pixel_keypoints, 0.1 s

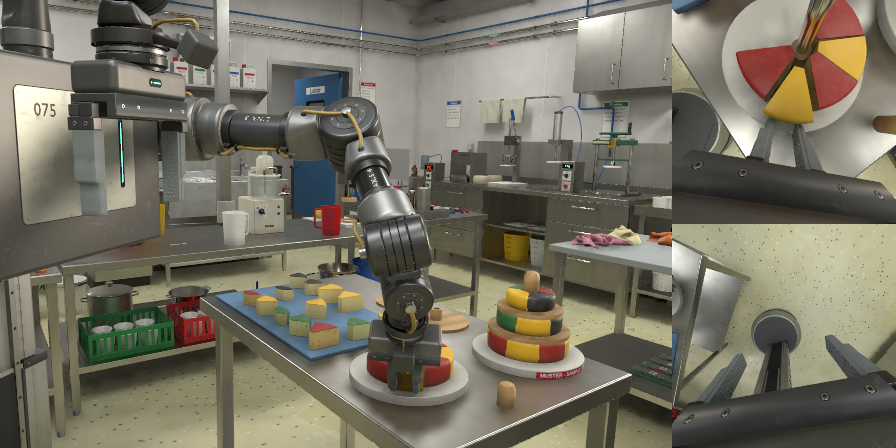R -193 -28 524, -2 99 16, -29 14 -95, 110. L 115 266 897, 6 83 55, 98 5 -19, 26. Base. Camera 439, 2 -99 -15

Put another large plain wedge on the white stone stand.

R297267501 L569654515581733514555729514 B500500500
